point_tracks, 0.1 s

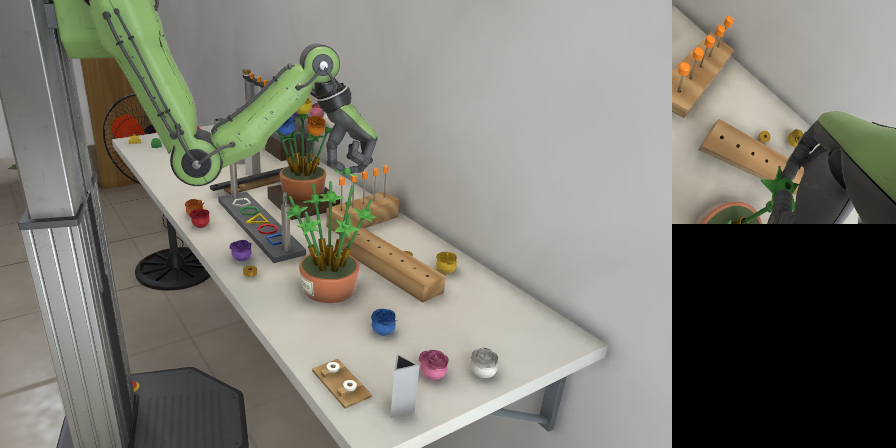R 22 -98 1169, -17 98 13, 88 9 47, 4, tips 17 33 106, 18 59 108, 6 44 64, -10 42 57. Base. Camera 1492, 2 -89 -45
0: (356.5, 112.7, 1.153)
1: (340.6, 172.7, 1.163)
2: (351.1, 174.2, 1.175)
3: (0.017, 0.033, 0.106)
4: (0.018, 0.059, 0.108)
5: (0.006, 0.044, 0.064)
6: (-0.010, 0.042, 0.057)
base: (0.000, 0.000, 0.000)

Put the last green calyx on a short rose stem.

0: (360.2, 113.6, 1.148)
1: (344.2, 173.7, 1.160)
2: (353.6, 175.1, 1.170)
3: (0.017, 0.034, 0.105)
4: (0.019, 0.054, 0.106)
5: (0.006, 0.044, 0.065)
6: (-0.010, 0.042, 0.059)
